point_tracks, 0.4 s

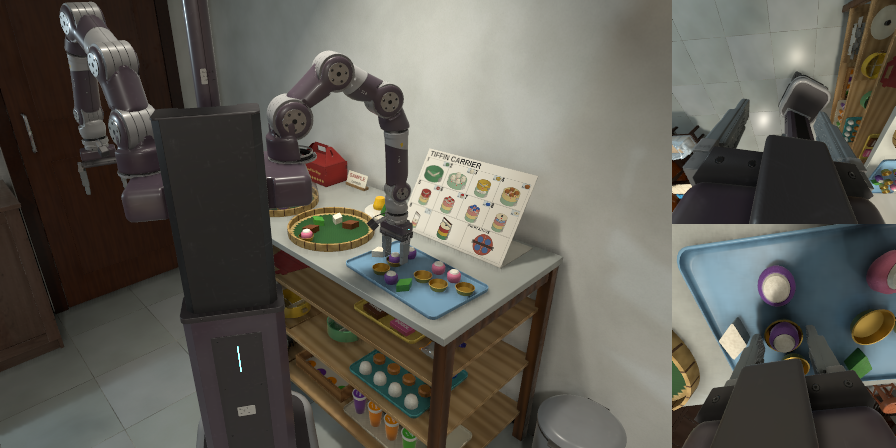R 186 100 1543, 2 90 43, 65 31 -69, 61. L -702 -115 1502, 3 90 43, 90 -21 38, 94. Base. Camera 790, -3 -90 -43
0: (395.4, 220.3, 1.492)
1: (384.9, 250.4, 1.571)
2: (403.9, 259.5, 1.515)
10: (96.3, 147.5, 1.451)
11: (125.5, 182.2, 1.524)
12: (85.3, 189.0, 1.480)
base: (0.000, 0.000, 0.000)

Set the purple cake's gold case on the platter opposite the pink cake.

0: (395.2, 223.3, 1.496)
1: (384.8, 253.3, 1.575)
2: (403.7, 262.4, 1.519)
10: (96.4, 147.5, 1.451)
11: (125.5, 182.2, 1.524)
12: (85.4, 189.0, 1.480)
